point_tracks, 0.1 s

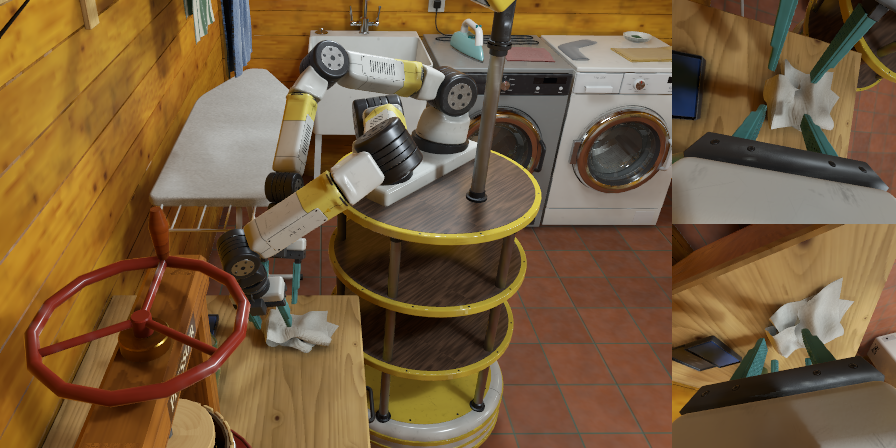R -134 175 1452, -5 100 3, 100 5 -6, 60. L -142 220 1382, 18 62 76, 98 -10 -15, 60. Camera 986, 1 -85 -53
0: (280.7, 246.4, 1.449)
1: (261.7, 295.8, 1.455)
2: (295.2, 297.7, 1.450)
10: (257.4, 291.8, 1.290)
11: (289.2, 318.9, 1.376)
12: (254.9, 321.4, 1.388)

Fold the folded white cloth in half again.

0: (287.9, 239.9, 1.450)
1: (268.9, 289.2, 1.457)
2: (302.4, 291.2, 1.452)
10: (266.5, 285.5, 1.274)
11: (296.5, 315.4, 1.359)
12: (261.4, 317.0, 1.370)
